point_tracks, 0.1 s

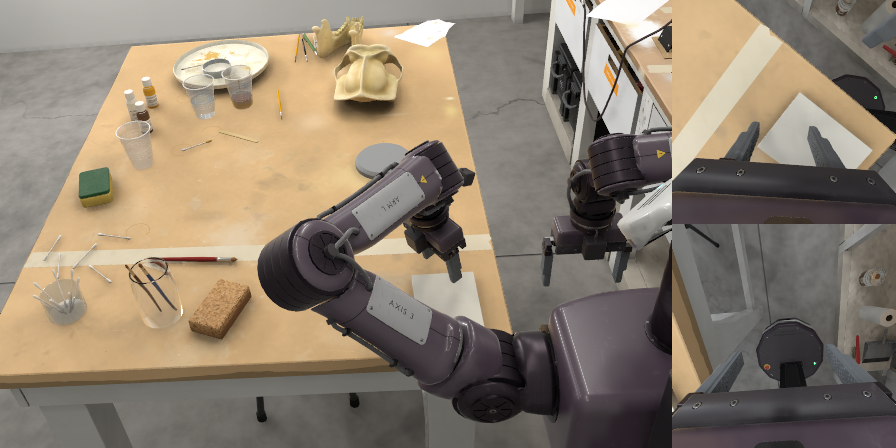R 423 90 1285, 9 77 64, 100 -6 -7, 110. L 183 67 1294, 26 64 72, 54 52 -66, 64. Camera 941, -9 -77 -64
0: (589.6, 221.4, 1.209)
1: (542.4, 277.0, 1.289)
2: (619.1, 272.9, 1.281)
10: (428.6, 216.8, 1.207)
11: (456.1, 275.5, 1.266)
12: (425.4, 248.7, 1.321)

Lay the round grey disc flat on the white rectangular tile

0: (589.4, 221.4, 1.209)
1: (542.1, 276.9, 1.290)
2: (618.8, 272.9, 1.281)
10: (414.9, 200.3, 1.244)
11: (446.4, 253.0, 1.308)
12: (414.6, 228.9, 1.361)
